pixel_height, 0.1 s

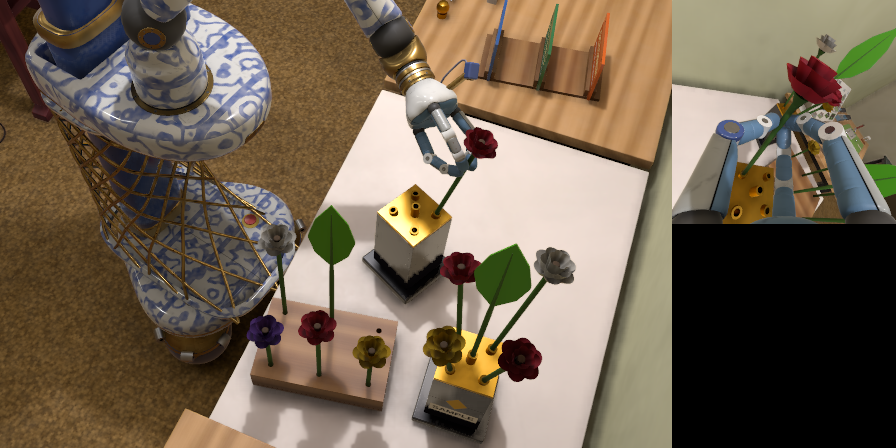R 193 918 695, 41 24 -88, -87 -19 -46, 6, tips 0 -14 147, 8 5 146, -9 5 146. Base. Camera 1239, 0 84 54, 100 0 0

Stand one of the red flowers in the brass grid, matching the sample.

R456172299501500499494t500507496i499495498m501495499
